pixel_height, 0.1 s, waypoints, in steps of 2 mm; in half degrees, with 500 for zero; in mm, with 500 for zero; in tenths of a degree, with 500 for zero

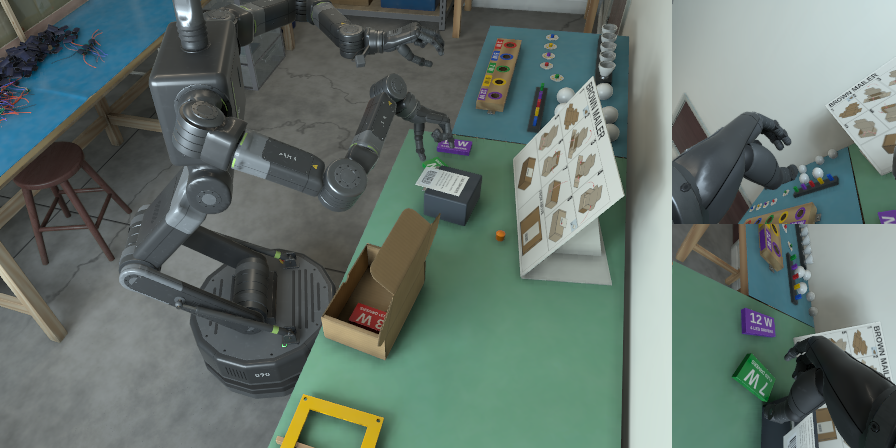R 187 952 1209, 20 90 -38, 88 0 47, 52, tips 15 1 124, 15 93 125, 6 44 74, -10 41 65, -21 39 59. L 192 772 1379, 78 62 -10, -61 79 8, 30, tips 15 -24 125, 23 -69 125, 6 -69 125, -10 -40 66, -21 -39 59. Base. Camera 1825, -6 70 71, 100 9 0

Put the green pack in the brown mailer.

R436158422500500500500t500500500i500500500m500500500r500500500l500500499 L433055526500500500501t500500500i500500500m500500500r500500500l500500500 B500500500
